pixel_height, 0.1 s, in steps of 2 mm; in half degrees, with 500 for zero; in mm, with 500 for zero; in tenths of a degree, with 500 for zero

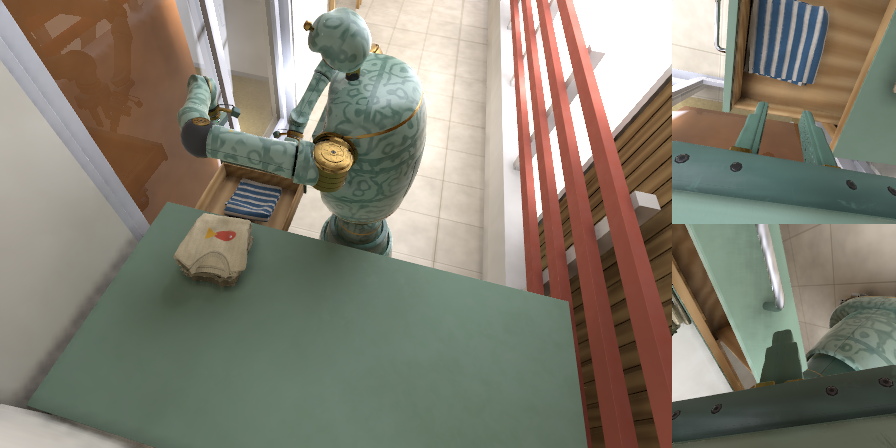R -145 1073 1019, -20 62 -76, 16 79 60, 0. L -349 863 916, 8 99 -9, -26 -6 -96, 36. Base. Camera 1811, 4 82 57, 100 -5 0

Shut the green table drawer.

R285172364500500501500 L219143480500500499500 B500500500
